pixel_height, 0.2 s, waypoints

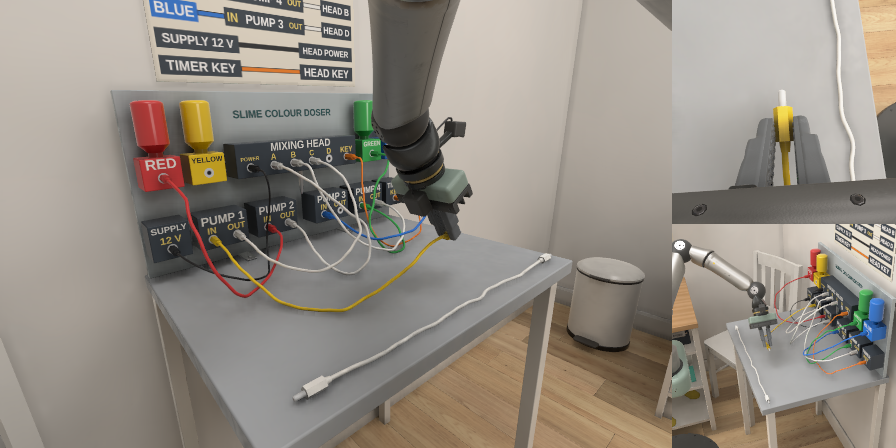R 183 188 576, 43 84 33, 60 0 -80, 13. Camera 287, -1 28 96, 100 4 0

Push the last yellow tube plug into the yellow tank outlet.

R425221119500481500487
